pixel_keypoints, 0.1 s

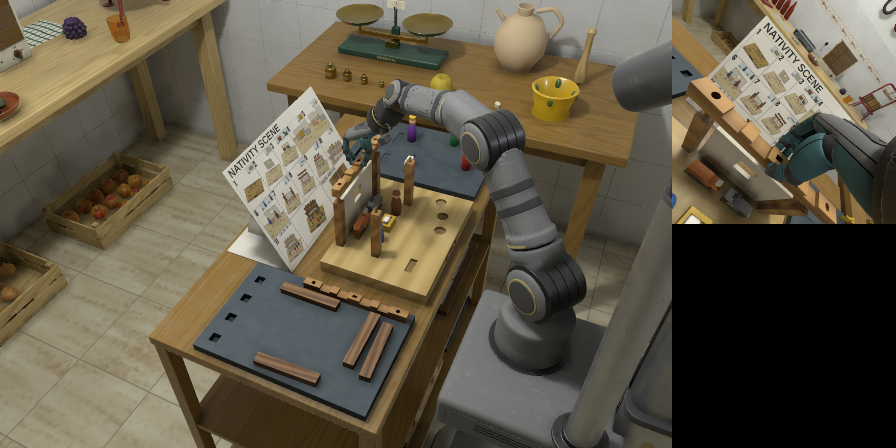R 51 -152 1408, 5 74 67, -89 -27 37, 17, tips 13 23 105, 18 52 106, 3 53 105. Base. Camera 1052, -5 -74 -67

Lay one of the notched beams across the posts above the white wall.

R518344502523409506515405502t500503499i500497499m500499500 B500500500
